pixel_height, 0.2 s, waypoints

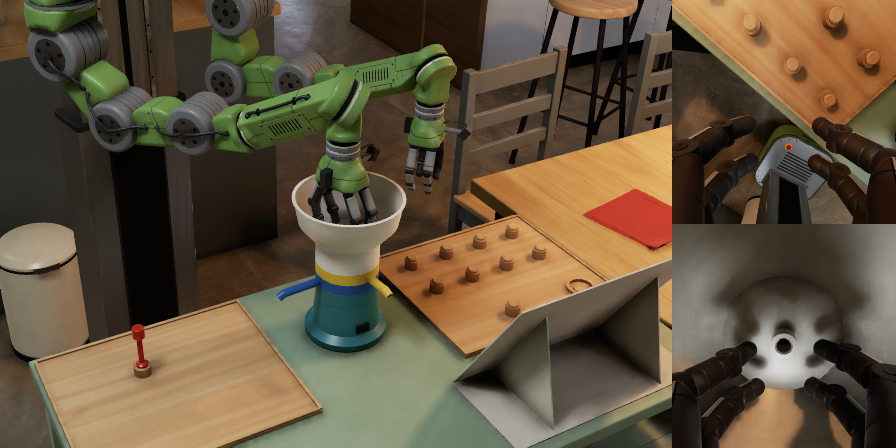R 26 903 1441, 0 100 0, 74 0 -67, 47, tips 18 -30 146, 18 33 146, -18 26 146, -18 -26 146. L 204 962 1733, 0 100 0, -34 0 -94, 46, tips 18 31 147, 18 -31 147, -18 -30 146, -18 30 146. Base. Camera 1144, 1 53 85, 100 -2 0

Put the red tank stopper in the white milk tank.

R340209280500500499498t500500500i500498501m500503500r500497500 L423178182500500500501t500500500i500500500m500500500r500500500 B500500500
